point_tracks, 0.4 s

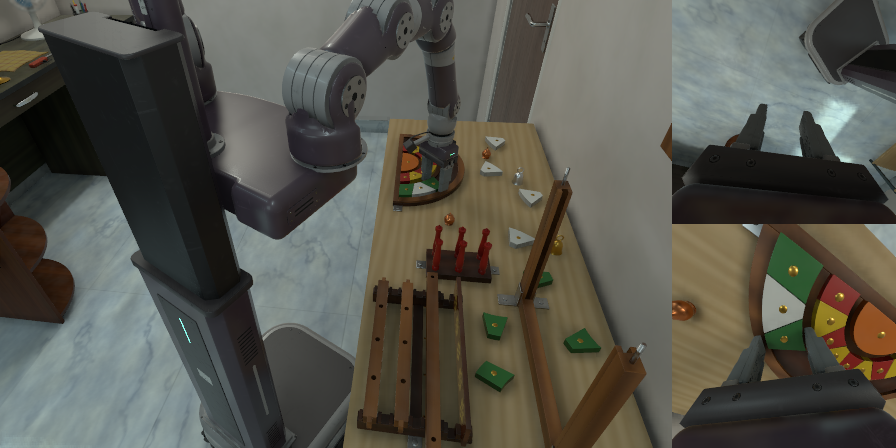R 271 -119 1218, 5 76 64, -54 -52 66, 57. L -405 -223 1208, 4 76 65, 5 64 -76, 47. Base. Camera 745, -4 -76 -65
0: (438.5, 141.0, 1.140)
1: (443.8, 186.3, 1.192)
2: (424.5, 173.4, 1.243)
10: (173.7, 99.2, 1.130)
11: (183.4, 147.1, 1.182)
12: (188.4, 134.8, 1.233)
base: (0.000, 0.000, 0.000)

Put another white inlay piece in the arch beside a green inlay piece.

0: (441.8, 130.1, 1.115)
1: (446.3, 176.2, 1.170)
2: (427.2, 164.7, 1.215)
10: (173.5, 99.2, 1.130)
11: (183.2, 147.2, 1.183)
12: (188.2, 134.8, 1.233)
